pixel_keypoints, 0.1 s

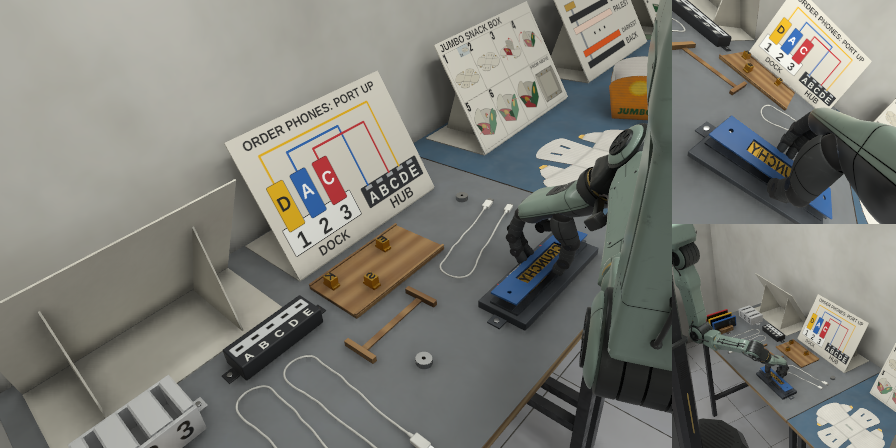R 358 60 917, 16 80 57, -67 -34 66, 43, tips 20 24 148, 30 87 150, 8 87 150, -14 52 67. Base. Camera 660, -14 -82 -56

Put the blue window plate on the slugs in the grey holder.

R708467501716559507690543496t501512498i499494499m500495498r500500500 B500500500
